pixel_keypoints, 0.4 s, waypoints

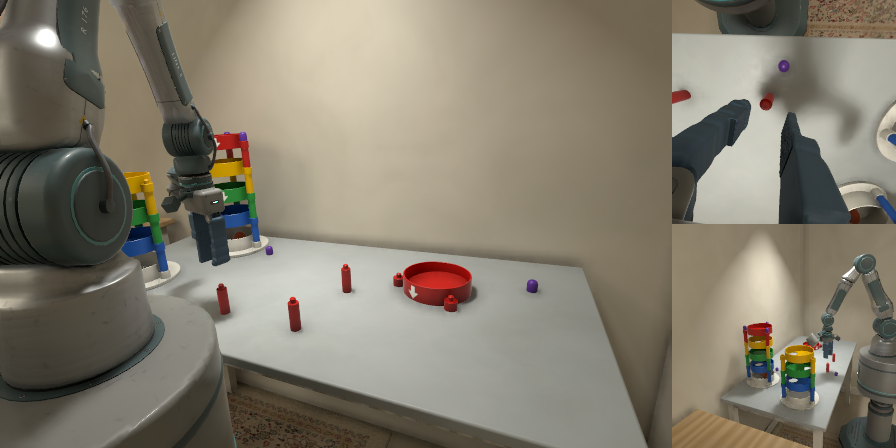R -275 68 796, 5 96 28, -75 -15 64, 42. Base. Camera 397, -6 -96 -28

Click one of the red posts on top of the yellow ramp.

R375527517392609518376599516 B500500500
